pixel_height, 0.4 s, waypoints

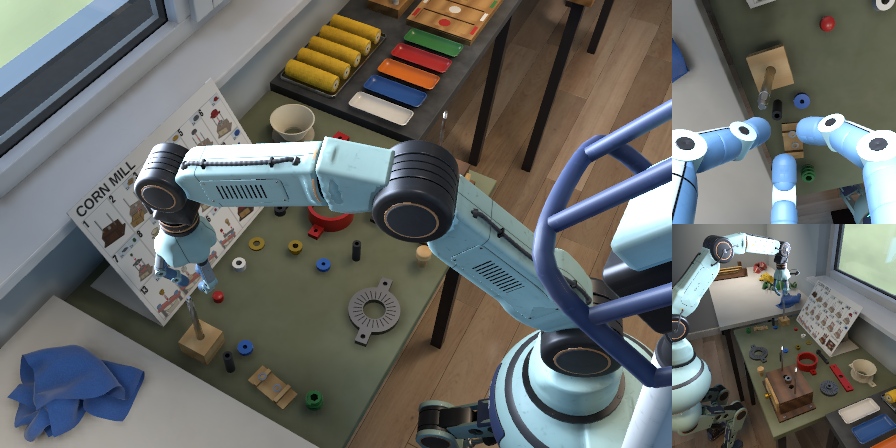R -233 962 652, 0 100 1, 97 0 24, 22, tips 0 -19 146, 17 9 146, -16 10 146. Base. Camera 1190, 0 78 62, 100 0 0

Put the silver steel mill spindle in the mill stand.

R183284219499498500501t500500500i500500500m499500500 B500500500
